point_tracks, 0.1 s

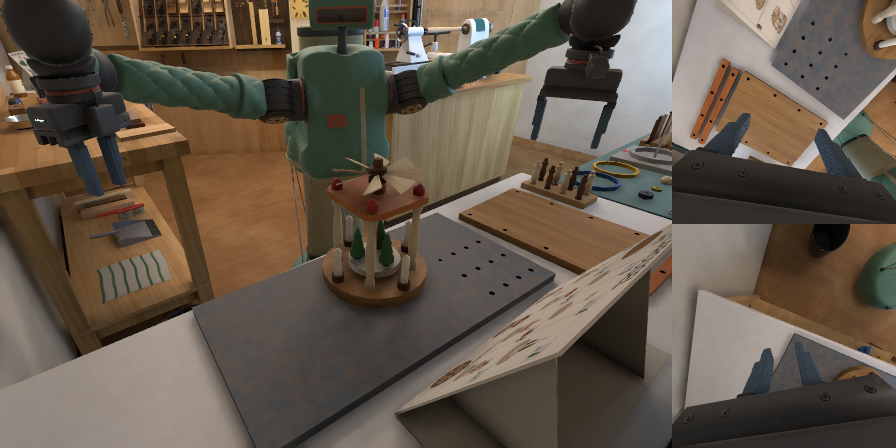R -346 -63 557, 2 87 50, 33 -48 81, 31. L 434 -165 701, 2 87 50, -83 -27 49, 90. Camera 1287, -2 -87 -50
0: (75.6, 98.8, 0.497)
1: (90.5, 188.0, 0.536)
2: (119.0, 174.8, 0.577)
10: (583.6, 68.1, 0.641)
11: (531.9, 131.9, 0.728)
12: (597.6, 140.6, 0.674)

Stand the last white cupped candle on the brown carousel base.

done
